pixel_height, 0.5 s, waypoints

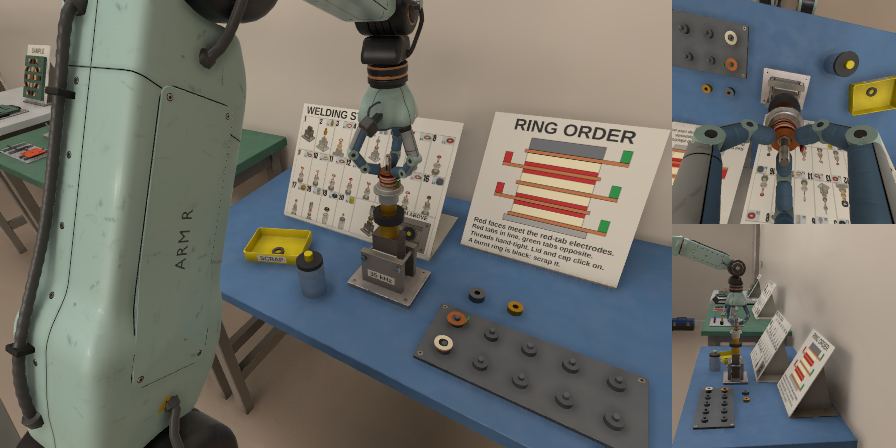R 65 303 586, 0 100 0, -59 0 81, 24, tips 0 -19 132, 17 11 132, -17 10 132. Base. Camera 559, -5 57 82, 100 8 0

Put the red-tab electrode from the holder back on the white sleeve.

R388171256500500500528t500485503i511506503m487508503 B500500500
